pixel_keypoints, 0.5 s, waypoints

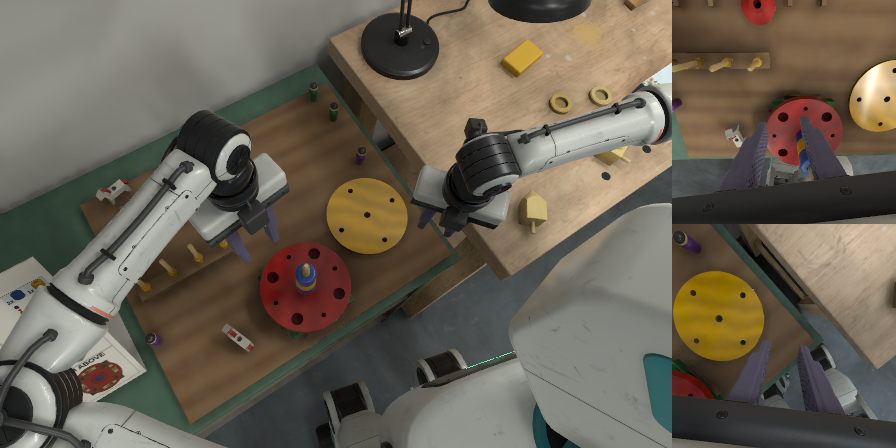R 174 1 813, -3 28 96, 95 31 -6, 36. L -122 31 733, 3 44 90, 76 -60 27, 43. Base. Camera 871, 7 -34 -94

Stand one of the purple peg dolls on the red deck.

R559402578525445555547477545 L338453522365464529332496531 B500500500
